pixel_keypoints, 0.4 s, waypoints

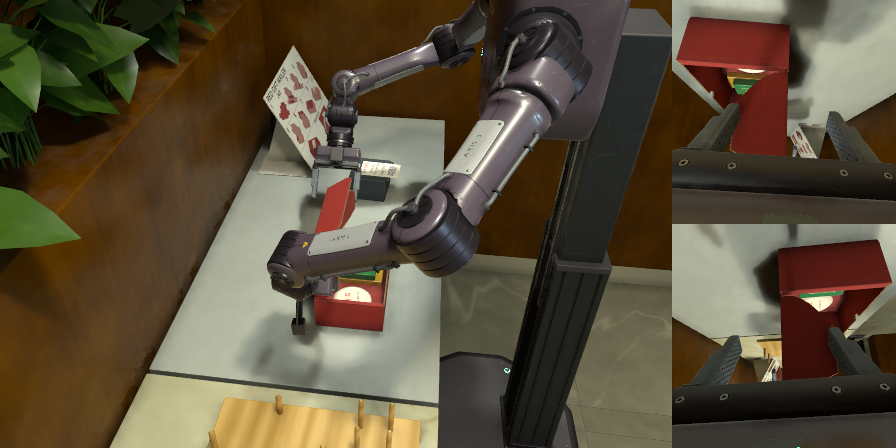R -4 -72 1515, -10 99 -13, 99 9 -12, 92. L -51 124 1258, 10 14 98, -99 -9 12, 92. Base. Camera 1027, -2 -80 -60

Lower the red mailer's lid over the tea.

R502400478476467478517473478 L472562528455564525506572525 B500500500
